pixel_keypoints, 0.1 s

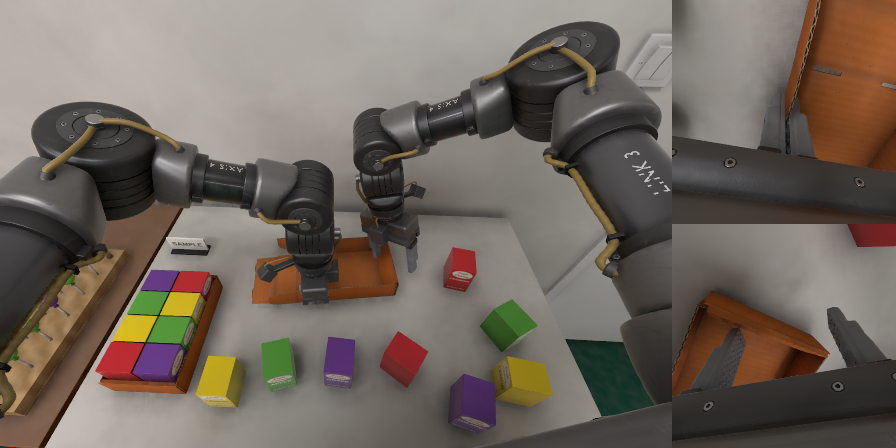R 127 76 654, 21 79 58, 72 27 -64, 81. L -41 154 627, 0 68 74, -8 -73 68, 1. Base. Head -10 47. Camera 582, 0 -68 -73

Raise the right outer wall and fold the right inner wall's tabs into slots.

R548477518541535507568563488 L477560509480605503480614510 B500500500
